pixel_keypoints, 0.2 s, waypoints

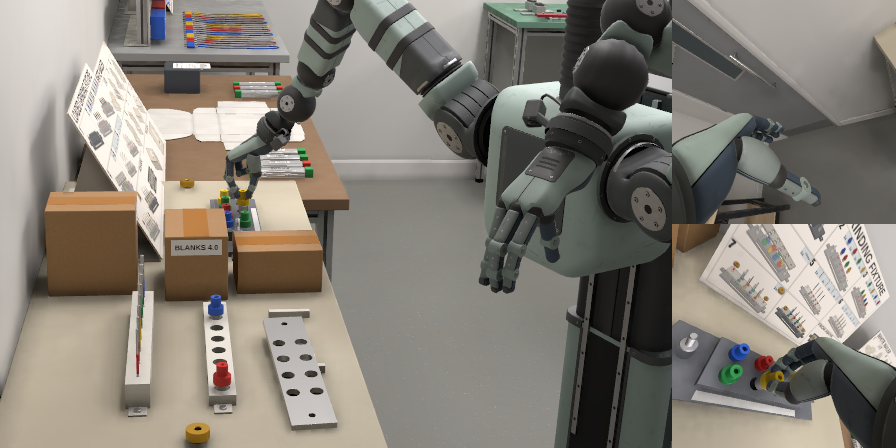R -173 -60 2086, -3 94 33, -95 -13 27, 7, tips 13 29 105, 20 48 106, 5 49 105, -9 36 49. L 180 40 1083, -4 94 33, 72 -21 66, 81, tips 13 10 103, 18 -89 104, 3 -89 105, -11 -90 102. Base. Camera 718, 4 -94 -33

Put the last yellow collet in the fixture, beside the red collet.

R406369502412462502401460501t501509497i500495499m500496498r500500500 L696381500715542500651578500 B501500500
